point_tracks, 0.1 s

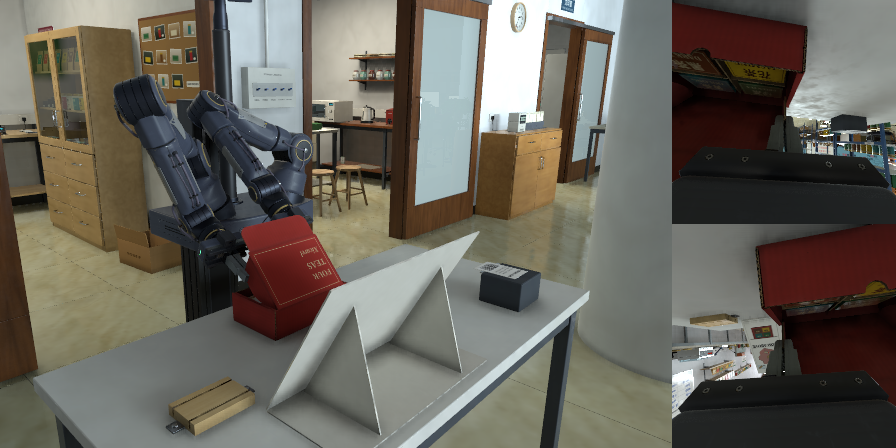R -204 116 1172, 64 59 -49, 71 -21 67, 2. L -63 69 1312, 58 73 -35, 65 -16 74, 2. Base. Camera 538, 1 -97 -26
0: (217.5, 242.2, 1.231)
1: (241.5, 275.4, 1.164)
2: (249.3, 272.7, 1.179)
10: (284.4, 215.9, 1.354)
11: (313.2, 249.3, 1.320)
12: (307.4, 251.0, 1.304)
base: (0.000, 0.000, 0.000)

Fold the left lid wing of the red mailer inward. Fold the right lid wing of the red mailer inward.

0: (217.7, 241.9, 1.230)
1: (241.8, 275.6, 1.165)
2: (249.1, 273.1, 1.178)
10: (284.6, 216.4, 1.355)
11: (315.4, 249.2, 1.327)
12: (305.3, 252.2, 1.299)
